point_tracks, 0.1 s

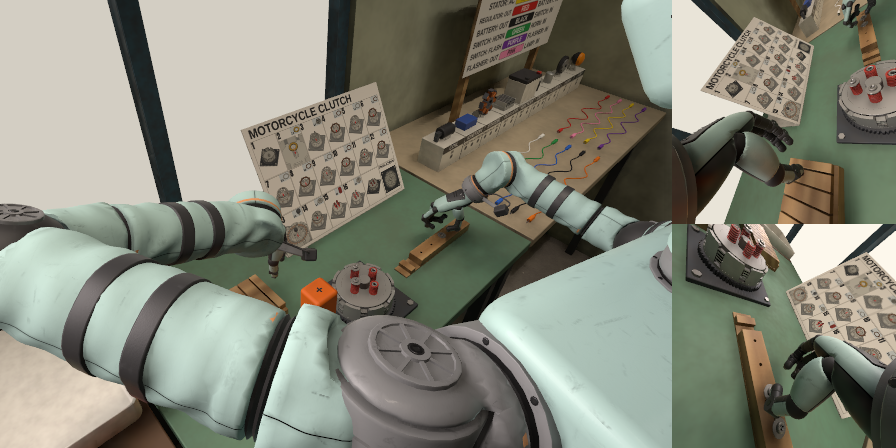R 245 14 1017, -6 76 65, -99 -13 6, 15, tips 14 20 91, 14 58 91, 5 37 62. L -107 71 766, -6 76 65, -1 65 -76, 28, tips 13 -19 104, 20 -59 106, 6 -59 105. Base. Camera 709, 6 -76 -65
0: (450.7, 187.8, 0.940)
1: (446.1, 230.0, 1.016)
2: (431.4, 228.1, 1.018)
3: (0.014, 0.020, 0.091)
4: (0.014, 0.058, 0.091)
5: (0.005, 0.037, 0.062)
10: (272.6, 210.7, 0.688)
11: (273.3, 272.7, 0.748)
12: (276.5, 253.4, 0.784)
13: (0.013, -0.019, 0.104)
14: (0.020, -0.059, 0.106)
15: (0.006, -0.059, 0.105)
base: (0.000, 0.000, 0.000)

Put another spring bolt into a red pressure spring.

0: (452.2, 187.8, 0.946)
1: (448.0, 229.6, 1.023)
2: (433.2, 227.7, 1.026)
10: (272.4, 210.8, 0.688)
11: (273.2, 272.8, 0.748)
12: (276.4, 253.4, 0.784)
13: (0.013, -0.018, 0.104)
15: (0.006, -0.060, 0.105)
